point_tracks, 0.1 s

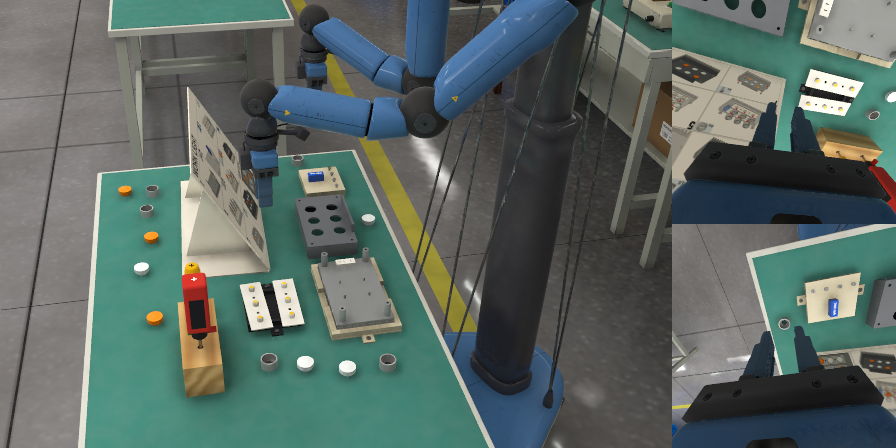R -56 -311 2103, -1 83 56, 21 54 -81, 31. L -150 -56 1692, -1 83 55, 25 54 -80, 24. Base. Camera 1089, 1 -83 -56
0: (313.1, 59.1, 2.037)
1: (311.4, 98.7, 2.124)
2: (315.1, 107.0, 2.083)
10: (260.7, 144.9, 1.625)
11: (265.0, 201.4, 1.674)
12: (261.3, 190.7, 1.709)
base: (0.000, 0.000, 0.000)

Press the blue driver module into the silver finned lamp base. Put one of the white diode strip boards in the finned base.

0: (313.3, 59.0, 2.036)
1: (311.5, 98.7, 2.123)
2: (315.2, 107.0, 2.082)
10: (260.8, 145.0, 1.625)
11: (265.1, 201.5, 1.674)
12: (261.4, 190.8, 1.709)
base: (0.029, 0.044, 0.000)
